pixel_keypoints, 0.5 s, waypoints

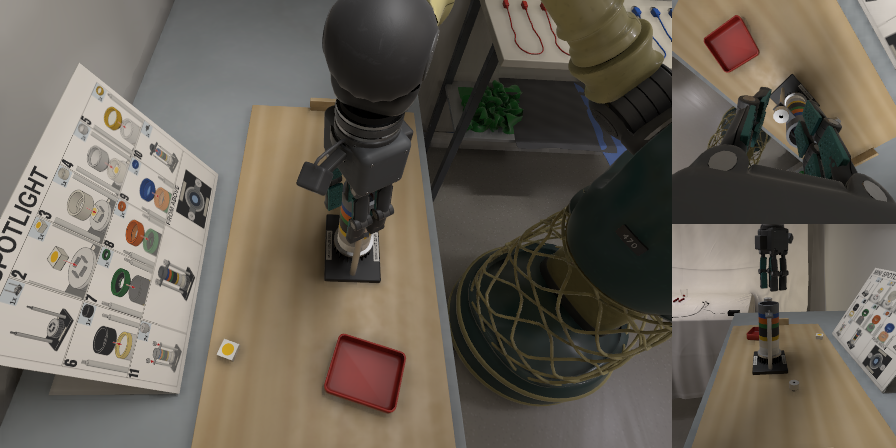R 24 -18 497, -4 52 85, -49 -76 44, 44. Camera 655, 5 -52 -85

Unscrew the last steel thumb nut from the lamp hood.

R522408565524516560505474545
